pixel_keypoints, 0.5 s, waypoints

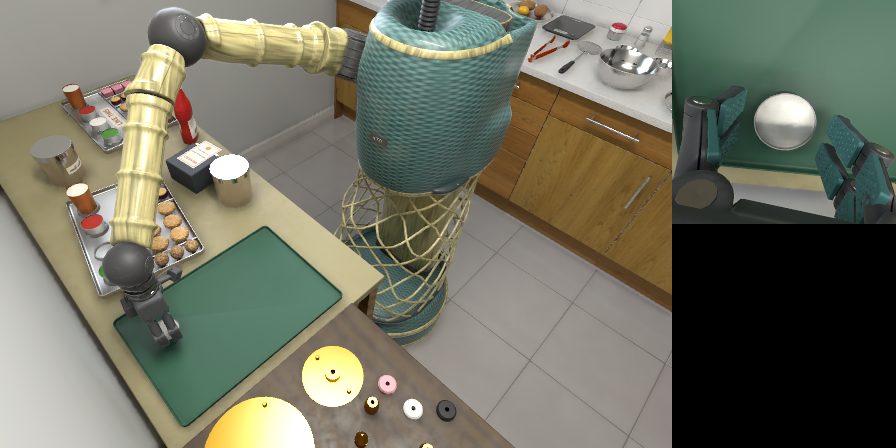R -399 232 956, -2 67 74, 57 62 -54, 77. Base. Camera 938, 2 -67 -74

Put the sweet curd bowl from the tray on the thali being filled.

R315615518 B500500500
